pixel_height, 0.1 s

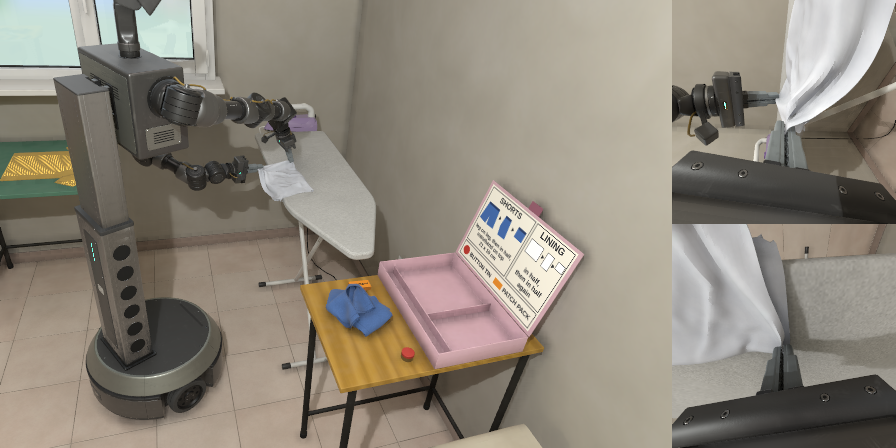R -120 934 2019, 27 95 15, -46 0 89, 2. L -247 947 1934, 81 9 58, -15 99 6, 2. Base. Camera 1049, 5 53 85, 100 -9 0

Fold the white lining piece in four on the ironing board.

R290156129500500500503 L259164115513502508498 B500500500
